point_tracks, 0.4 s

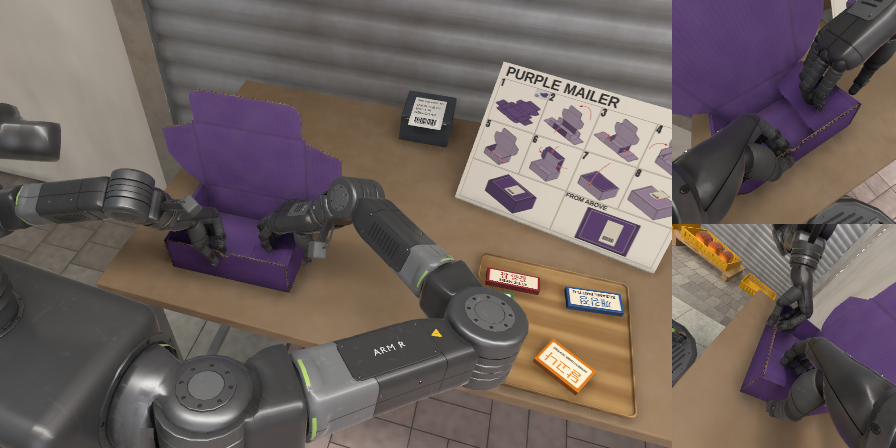R -91 52 1033, -11 61 78, -91 -37 17, 60, tips 15 10 125, 21 82 125, 4 86 125, -12 81 121, -27 83 109. L -227 61 1044, 22 83 50, -41 55 -73, 0, tips 16 -40 124, 21 -52 125, 5 -52 124, -12 -50 120, -28 -50 110. Base. Camera 1651, 1 -68 -74
0: (288.9, 210.3, 0.939)
1: (305.5, 259.2, 1.026)
2: (267.1, 242.9, 1.039)
3: (0.015, 0.010, 0.125)
4: (0.021, 0.082, 0.125)
5: (0.004, 0.086, 0.125)
6: (-0.012, 0.081, 0.121)
7: (-0.027, 0.083, 0.109)
10: (192.2, 201.2, 0.984)
11: (211.7, 258.7, 1.037)
12: (217.7, 252.5, 1.051)
13: (0.016, -0.040, 0.124)
14: (0.021, -0.052, 0.125)
15: (0.005, -0.052, 0.124)
16: (-0.012, -0.050, 0.120)
17: (-0.028, -0.050, 0.110)
base: (0.000, 0.000, 0.000)

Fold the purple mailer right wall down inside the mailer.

0: (285.9, 205.8, 0.948)
1: (302.3, 253.9, 1.034)
2: (268.4, 244.9, 1.042)
3: (0.015, 0.016, 0.125)
4: (0.021, 0.075, 0.125)
5: (0.004, 0.078, 0.125)
6: (-0.012, 0.073, 0.122)
7: (-0.027, 0.075, 0.109)
10: (193.1, 203.7, 0.989)
11: (211.7, 261.1, 1.042)
12: (217.7, 254.9, 1.056)
13: (0.019, -0.076, 0.104)
14: (0.019, -0.027, 0.111)
15: (0.005, -0.047, 0.122)
16: (-0.012, -0.048, 0.120)
